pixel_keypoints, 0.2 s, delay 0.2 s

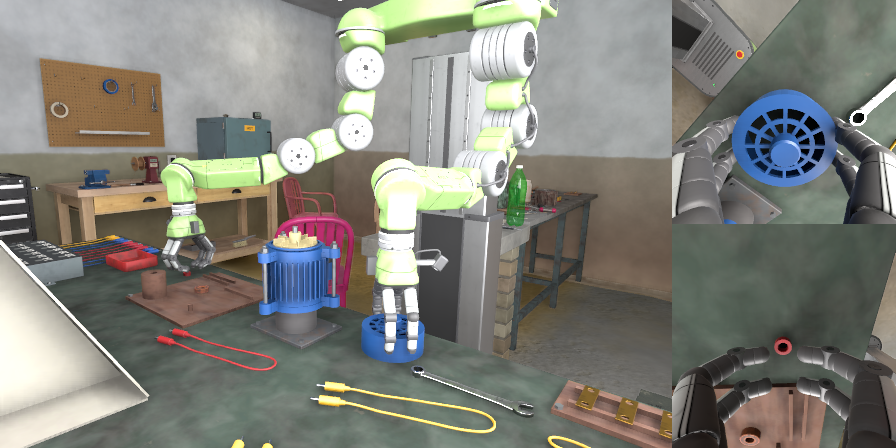R -389 124 1164, 6 99 13, 65 -14 75, 26, tips 19 -21 131, 18 21 131, -18 21 131, -18 -21 131. L 100 187 765, -1 98 19, 8 19 -98, 94, tips 19 56 148, 18 -54 147, -18 -55 147, -18 57 146. Base. Camera 356, 1 -98 -18

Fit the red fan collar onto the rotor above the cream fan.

R350508502348575505361571499t500500500i500500500m500500500r500500500 L558558500562676510550639491t499461496i502562484m502561485r502436484 B500500500
